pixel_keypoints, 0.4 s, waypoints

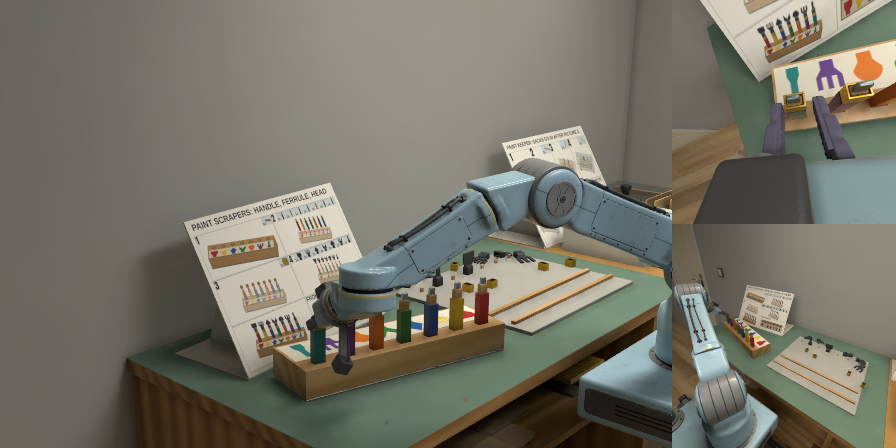R -34 164 1500, -42 37 83, 86 -13 49, 29. Base. Camera 1526, 0 -97 -26

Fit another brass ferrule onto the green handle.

R528587481483627482508619482 B500500500
